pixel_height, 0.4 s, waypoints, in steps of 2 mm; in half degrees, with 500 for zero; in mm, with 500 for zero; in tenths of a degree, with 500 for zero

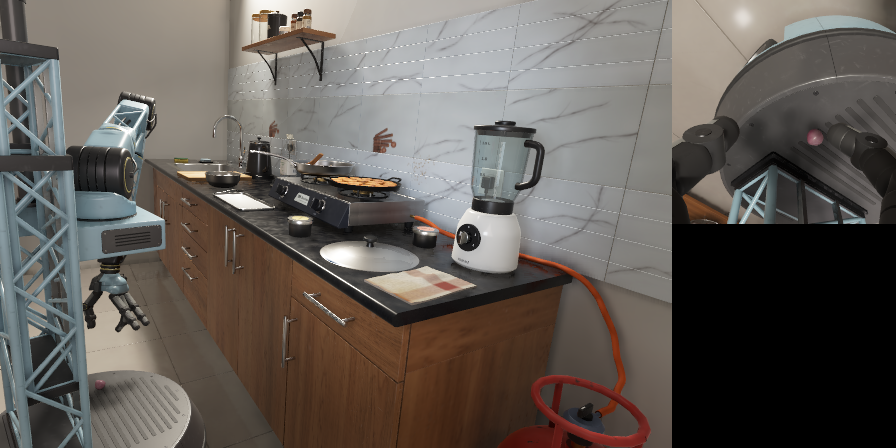R -732 704 1305, -2 98 -21, 99 0 -10, 72, tips 0 -49 176, 30 125 157, 0 47 178, -30 125 157. Base. Camera 1157, 2 23 97, 100 -7 0

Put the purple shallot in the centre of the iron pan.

R101353200507501499483t500509500i500500500m500490500r500500500 B500500500
